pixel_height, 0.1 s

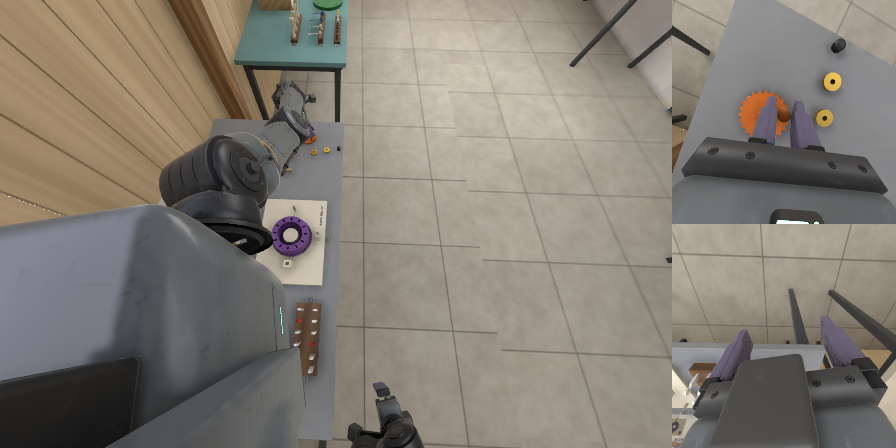R 126 735 -234, 0 100 0, 17 0 -98, 94. L -114 794 775, 40 91 9, 21 0 -98, 22. Base. Head 80 68. Camera 857, 0 93 37, 100 0 0

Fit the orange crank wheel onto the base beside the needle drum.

R383408122 L310131063500500500478 B500500500 E500500
